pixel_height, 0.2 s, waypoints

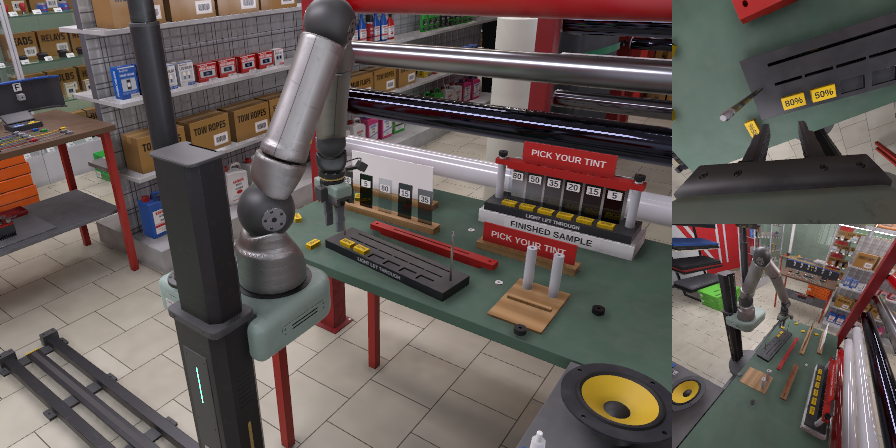R -28 629 1319, 0 100 -1, 54 -1 -84, 40. Base. Camera 715, -2 43 90, 100 4 0

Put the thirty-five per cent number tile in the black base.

R320226068500471500500 B500499500
